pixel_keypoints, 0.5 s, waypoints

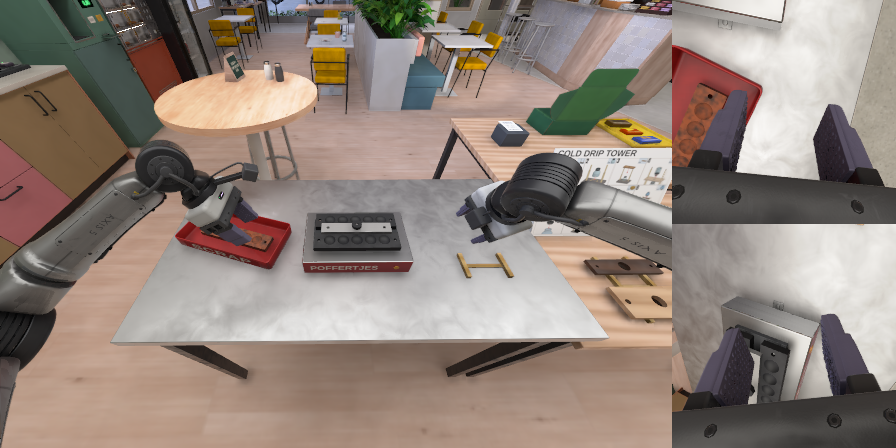R 300 0 485, 6 30 95, 32 90 -30, 55. L -196 7 479, 45 58 67, 1 75 -66, 54. Base. Head 0 49. Camera 586, 0 -66 -75

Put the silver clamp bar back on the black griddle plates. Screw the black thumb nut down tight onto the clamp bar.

done
